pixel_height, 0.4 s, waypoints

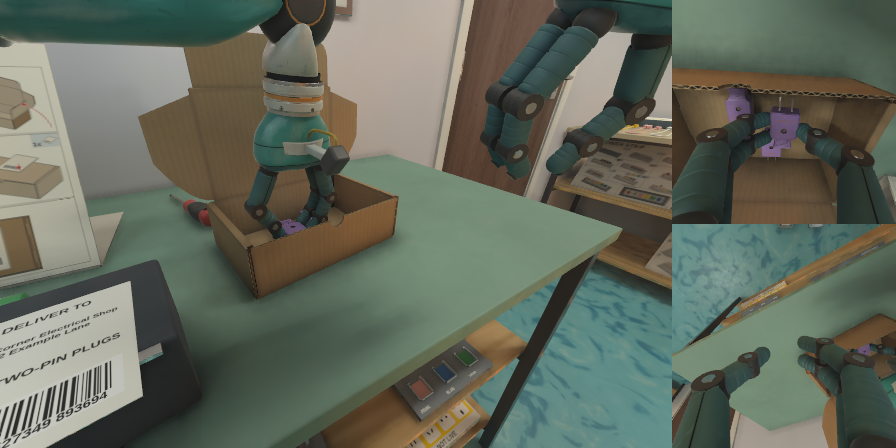R 171 54 225, -10 98 19, -99 -8 -13, 30, tips 0 -24 145, 12 23 146, -12 23 147. L -58 171 317, -9 99 10, -78 -1 -62, 24, tips 0 21 144, 12 -20 146, -12 -20 146. Base. Head -7 28. Camera 220, 0 47 88, 100 0 0

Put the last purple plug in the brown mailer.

R538154166500500500501t500499500i500500500m500500499 L293241024500500500486t500494498i500506498m500506498 B500500500
